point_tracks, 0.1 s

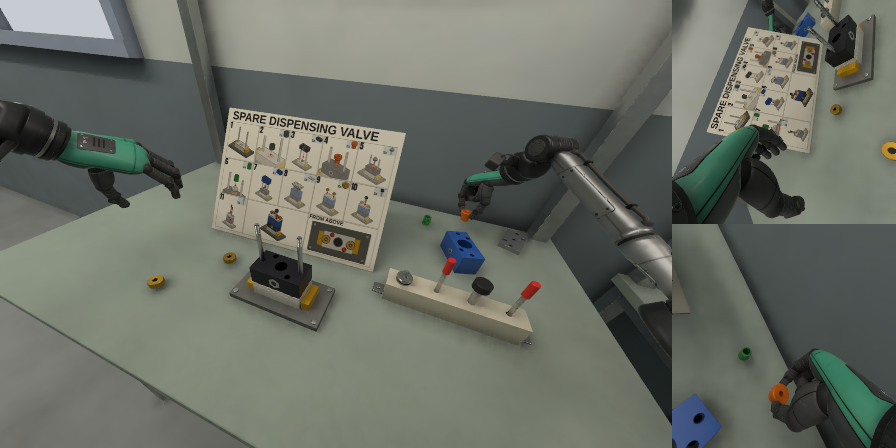R 362 -34 620, -5 84 54, -25 -54 81, 11, tips 16 29 124, 16 66 125, 6 44 64, -10 41 57, -21 40 52. L -364 -54 441, -17 52 84, -89 29 -36, 70, tips 15 -5 125, 21 -89 126, 4 -89 125, -12 -90 122, -28 -91 109. Base. Head -16 22. Camera 377, 7 -81 -59
0: (484.9, 168.0, 0.555)
1: (471.2, 213.3, 0.607)
2: (463.2, 207.8, 0.632)
3: (0.016, 0.029, 0.124)
4: (0.016, 0.066, 0.125)
5: (0.006, 0.044, 0.064)
6: (-0.010, 0.041, 0.057)
7: (-0.021, 0.040, 0.052)
10: (107.1, 146.1, 0.341)
11: (120.3, 201.3, 0.425)
12: (174.7, 190.0, 0.457)
13: (0.015, -0.005, 0.125)
14: (0.021, -0.089, 0.126)
15: (0.004, -0.089, 0.125)
16: (-0.012, -0.090, 0.122)
17: (-0.028, -0.091, 0.109)
base: (0.000, 0.000, 0.000)
head: (-0.276, 0.377)

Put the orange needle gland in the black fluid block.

0: (480.0, 156.8, 0.518)
1: (464.4, 205.2, 0.574)
2: (458.9, 201.6, 0.590)
3: (0.017, 0.048, 0.118)
4: (0.019, 0.045, 0.118)
6: (-0.011, 0.042, 0.056)
10: (106.8, 146.2, 0.340)
11: (120.0, 201.3, 0.425)
12: (174.5, 190.0, 0.457)
13: (0.015, -0.004, 0.125)
17: (-0.028, -0.092, 0.109)
